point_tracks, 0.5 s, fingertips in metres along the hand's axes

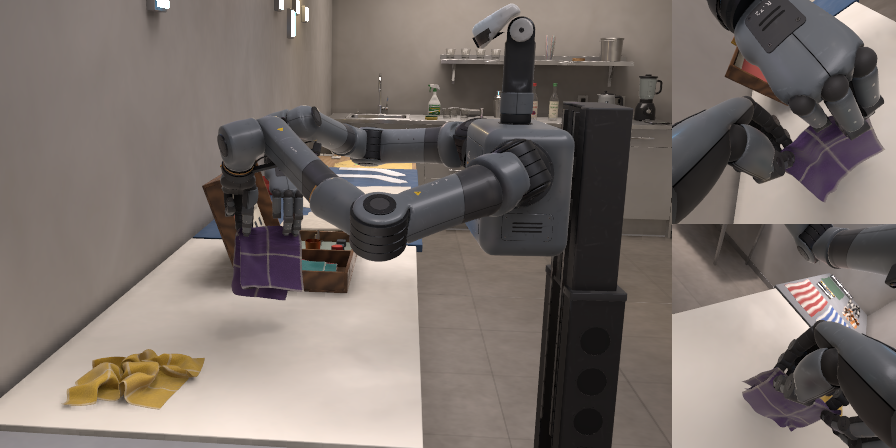R -94 8 1616, -2 98 21, 20 21 -96, 0, tips 18 42 122, 25 59 125, 6 56 124, -14 43 57. L -185 10 1593, -1 98 22, 19 22 -96, 0, tips 18 -42 121, 25 -59 124, 6 -55 123, -14 -43 57. Base. Camera 1415, 1 -98 -21
0: (290.4, 169.5, 1.591)
1: (289.2, 225.7, 1.626)
2: (290.6, 227.7, 1.607)
3 thumb: (0.018, 0.042, 0.122)
4 index: (0.025, 0.059, 0.125)
5 middle: (0.006, 0.056, 0.124)
6 ring: (-0.014, 0.043, 0.057)
10: (243.9, 170.1, 1.567)
11: (245.3, 229.1, 1.584)
12: (244.5, 226.9, 1.603)
13 thumb: (0.018, -0.042, 0.121)
14 index: (0.025, -0.059, 0.124)
15 middle: (0.006, -0.055, 0.123)
16 ring: (-0.014, -0.043, 0.057)
base: (0.000, 0.000, 0.000)

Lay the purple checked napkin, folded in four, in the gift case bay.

0: (297.5, 164.4, 1.591)
1: (296.2, 220.6, 1.626)
2: (298.3, 222.6, 1.607)
3 thumb: (0.019, 0.061, 0.114)
4 index: (0.023, 0.045, 0.119)
5 middle: (0.006, 0.046, 0.119)
6 ring: (-0.013, 0.042, 0.057)
10: (251.9, 165.4, 1.561)
11: (253.8, 224.6, 1.578)
12: (252.2, 222.5, 1.597)
13 thumb: (0.020, -0.059, 0.114)
14 index: (0.024, -0.046, 0.119)
15 middle: (0.006, -0.047, 0.119)
